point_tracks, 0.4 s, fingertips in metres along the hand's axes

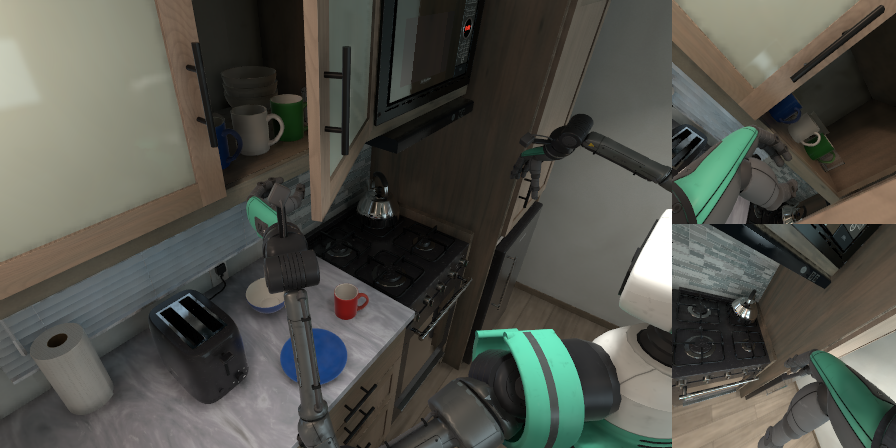R 528 -110 1079, 0 83 56, -8 -56 82, 96, tips 15 -12 123, 21 106 124, 4 106 125, -13 107 122, -28 104 102. L -86 -66 696, 37 -52 77, 93 16 -34, 26, tips 15 -27 124, 24 -67 125, 6 -67 126, -10 -40 66, -21 -39 60. Camera 983, 0 -83 -56
0: (535.9, 143.3, 1.012)
1: (533.7, 194.0, 1.031)
2: (513.7, 174.3, 1.127)
3 thumb: (0.015, -0.012, 0.123)
4 index: (0.021, 0.106, 0.124)
5 middle: (0.004, 0.106, 0.125)
6 ring: (-0.013, 0.107, 0.122)
7 little: (-0.028, 0.104, 0.102)
10: (252.2, 220.6, 0.603)
11: (299.0, 188.4, 0.688)
12: (276.6, 185.1, 0.704)
13 thumb: (0.015, -0.027, 0.124)
14 index: (0.024, -0.067, 0.125)
15 middle: (0.006, -0.067, 0.126)
16 ring: (-0.010, -0.040, 0.066)
17 little: (-0.021, -0.039, 0.060)

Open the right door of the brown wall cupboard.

0: (536.1, 143.2, 1.011)
1: (533.9, 193.9, 1.030)
2: (513.8, 174.2, 1.126)
10: (257.8, 221.9, 0.600)
11: (303.8, 189.1, 0.686)
12: (281.1, 186.0, 0.701)
13 thumb: (0.015, -0.026, 0.124)
16 ring: (-0.010, -0.040, 0.065)
17 little: (-0.022, -0.039, 0.059)
